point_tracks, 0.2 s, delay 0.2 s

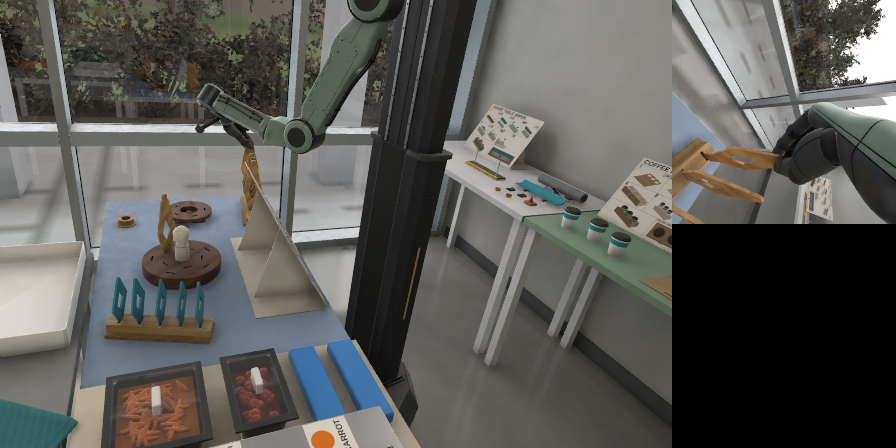R -322 -292 1635, 52 65 55, -29 -47 83, 0, tips 19 46 148, 30 63 150, 8 63 150, -13 50 68. Base. Camera 1486, 11 -89 -44
0: (225.2, 117.2, 1.569)
1: (247.1, 143.8, 1.626)
2: (246.5, 142.0, 1.643)
3: (0.019, 0.046, 0.148)
4: (0.030, 0.063, 0.150)
5: (0.008, 0.063, 0.150)
6: (-0.013, 0.050, 0.068)
base: (0.000, 0.000, 0.000)

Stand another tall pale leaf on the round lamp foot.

0: (207.4, 118.3, 1.476)
1: (228.8, 143.4, 1.562)
2: (226.0, 141.2, 1.575)
3: (0.021, 0.064, 0.142)
4: (0.029, 0.054, 0.146)
5: (0.007, 0.055, 0.146)
6: (-0.013, 0.052, 0.068)
